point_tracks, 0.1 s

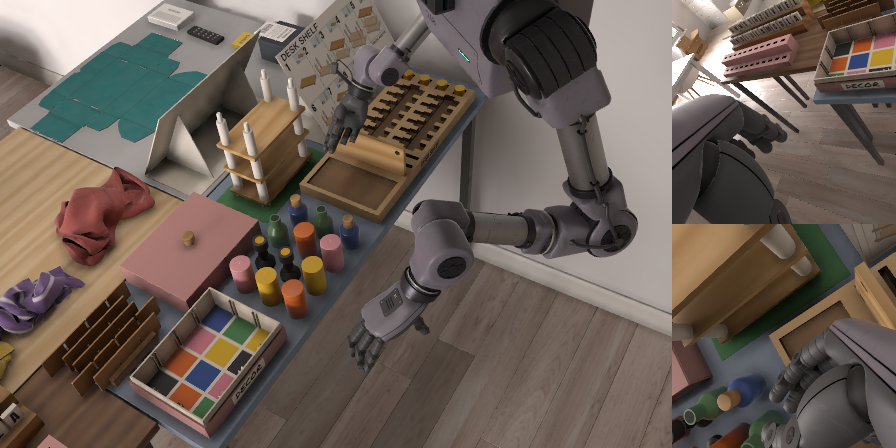R -14 -193 1785, -36 90 -26, -17 21 96, 17, tips 15 31 124, 22 63 125, 5 62 125, -11 40 66, -27 38 60. L 93 194 1232, 18 69 71, 96 -28 3, 96, tips 15 12 123, 26 -105 124, 5 -106 125, -16 -106 122, -40 -102 103. Base. Camera 1377, -9 -66 -75
0: (346.7, 102.3, 1.816)
1: (330.4, 141.7, 1.767)
2: (328.0, 146.4, 1.802)
3: (0.015, 0.031, 0.124)
4: (0.022, 0.063, 0.125)
5: (0.005, 0.062, 0.125)
6: (-0.011, 0.040, 0.066)
7: (-0.027, 0.038, 0.060)
10: (380.5, 294.3, 1.147)
11: (422.6, 328.3, 1.234)
12: (356.9, 347.8, 1.230)
13: (0.015, 0.012, 0.123)
14: (0.026, -0.105, 0.124)
15: (0.005, -0.106, 0.125)
16: (-0.016, -0.106, 0.122)
17: (-0.040, -0.102, 0.103)
base: (0.000, 0.000, 0.000)

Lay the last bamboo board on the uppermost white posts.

0: (349.9, 92.3, 1.797)
1: (335.9, 137.0, 1.770)
2: (336.5, 140.0, 1.807)
5: (0.005, 0.063, 0.125)
6: (-0.011, 0.040, 0.067)
10: (380.6, 294.3, 1.147)
11: (422.8, 328.3, 1.234)
12: (357.1, 347.8, 1.230)
